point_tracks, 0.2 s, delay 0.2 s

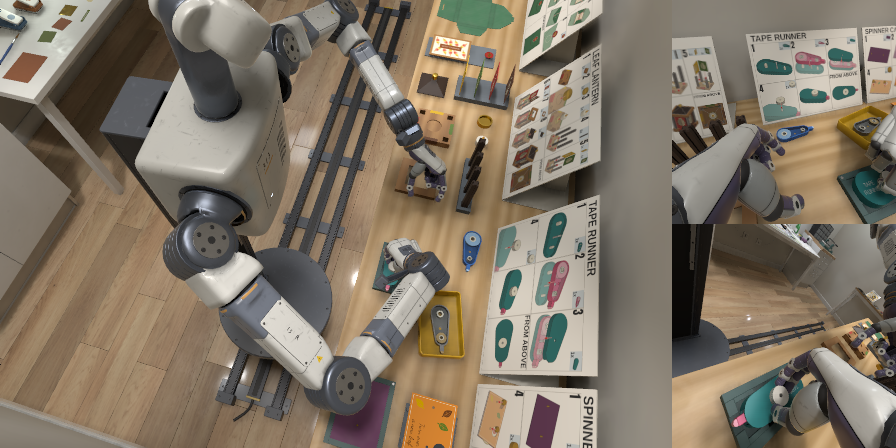R 156 112 1170, 0 46 89, -30 -85 44, 21, tips 14 29 124, 24 65 125, 6 64 125, -10 40 60, -21 39 55. L 243 -80 1190, -11 87 49, -97 -21 14, 39, tips 15 -10 124, 15 -84 125, 6 -44 74, -10 -40 66, -21 -39 59. Base. Camera 1942, 0 -45 -89
0: (399.2, 246.2, 1.064)
1: (395.9, 271.5, 1.161)
2: (390.4, 258.1, 1.179)
3: (0.014, 0.029, 0.124)
4: (0.024, 0.065, 0.125)
5: (0.006, 0.064, 0.125)
6: (-0.010, 0.040, 0.060)
7: (-0.021, 0.039, 0.055)
10: (433.8, 152.5, 1.132)
11: (413.3, 191.8, 1.194)
12: (434.8, 196.1, 1.186)
13: (0.015, -0.010, 0.124)
14: (0.015, -0.084, 0.125)
15: (0.006, -0.044, 0.074)
16: (-0.010, -0.040, 0.066)
17: (-0.021, -0.039, 0.059)
base: (0.000, 0.000, 0.000)

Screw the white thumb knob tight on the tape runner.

0: (398.2, 246.6, 1.063)
1: (390.6, 268.6, 1.165)
2: (394.4, 260.7, 1.176)
3: (0.017, 0.043, 0.120)
4: (0.023, 0.058, 0.123)
5: (0.006, 0.057, 0.122)
6: (-0.010, 0.041, 0.057)
7: (-0.021, 0.040, 0.053)
10: (433.8, 152.4, 1.132)
11: (413.3, 191.7, 1.194)
12: (434.7, 196.0, 1.186)
17: (-0.021, -0.039, 0.060)
